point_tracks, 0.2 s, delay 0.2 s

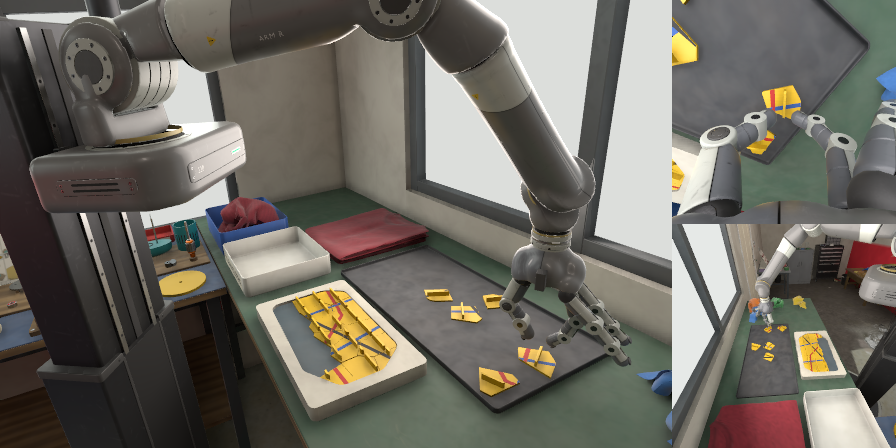R 373 198 766, 8 93 36, 81 14 -56, 19, tips 0 -22 175, 30 123 159, 0 20 178, -30 124 157. Base. Camera 560, -8 -93 -36
0: (545.9, 273.0, 0.722)
1: (528.0, 328.3, 0.777)
2: (551.3, 334.5, 0.755)
3: (0.000, -0.022, 0.175)
4: (0.030, 0.123, 0.159)
5: (0.000, 0.020, 0.178)
6: (-0.030, 0.124, 0.157)
base: (0.000, 0.000, 0.000)

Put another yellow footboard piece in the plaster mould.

0: (543.8, 288.3, 0.733)
1: (529.6, 342.7, 0.784)
2: (545.9, 347.3, 0.769)
3: (0.000, -0.017, 0.176)
4: (0.030, 0.125, 0.156)
5: (0.000, 0.012, 0.178)
